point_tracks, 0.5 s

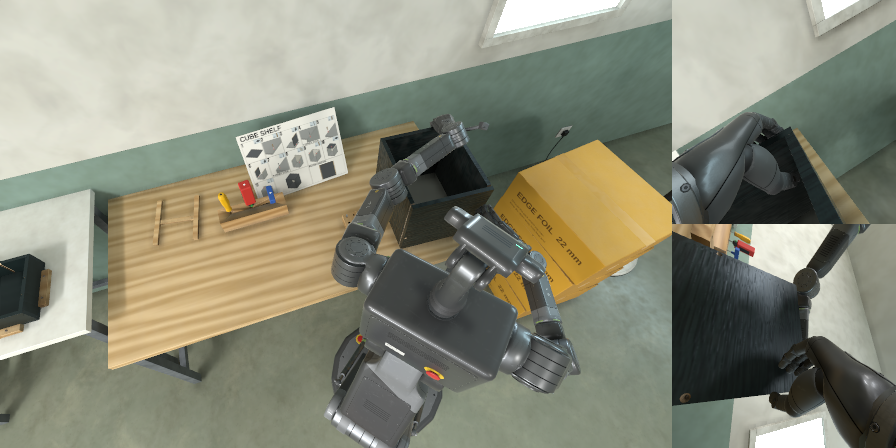R 526 -38 1248, -10 -80 59, -88 -21 -43, 39, tips 15 19 124, 21 74 126, 4 74 125, -12 75 122, -27 77 109. L 428 -353 1376, 20 22 96, 19 95 -25, 47, tips 15 -16 124, 21 -77 125, 4 -77 125, -13 -78 121, -27 -80 109. Base. Camera 2033, -2 -51 -86
0: (496.3, 240.5, 1.178)
1: (489.6, 214.1, 1.261)
2: (477.9, 210.4, 1.235)
3: (0.015, 0.019, 0.124)
4: (0.021, 0.074, 0.126)
5: (0.004, 0.074, 0.125)
6: (-0.012, 0.075, 0.122)
7: (-0.027, 0.077, 0.109)
10: (448.3, 117.0, 1.261)
11: (447.2, 140.1, 1.368)
12: (442.7, 125.0, 1.384)
13: (0.015, -0.016, 0.124)
14: (0.021, -0.077, 0.125)
15: (0.004, -0.077, 0.125)
16: (-0.013, -0.078, 0.121)
17: (-0.027, -0.080, 0.109)
base: (0.000, 0.000, 0.000)

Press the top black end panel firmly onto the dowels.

0: (496.2, 240.1, 1.178)
1: (489.4, 213.7, 1.261)
2: (477.8, 210.0, 1.236)
6: (-0.012, 0.074, 0.121)
10: (447.6, 116.9, 1.263)
11: (446.6, 139.9, 1.369)
12: (442.0, 124.9, 1.386)
13: (0.015, -0.016, 0.125)
